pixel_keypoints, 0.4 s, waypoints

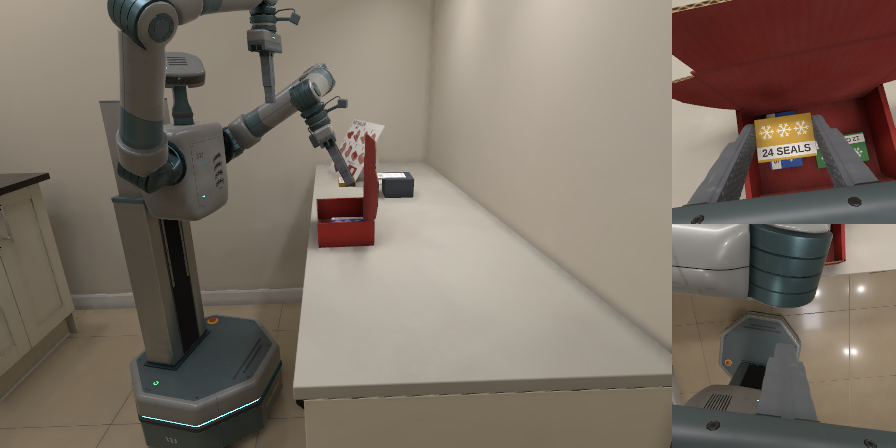R -181 -345 1072, 4 94 33, -21 33 -92, 0. L 35 -137 1145, 46 83 32, 2 35 -94, 64. Base. Camera 1274, -2 -94 -34

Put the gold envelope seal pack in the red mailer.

R430242499435312503432312496 L498419457519480462516468457 B500500500
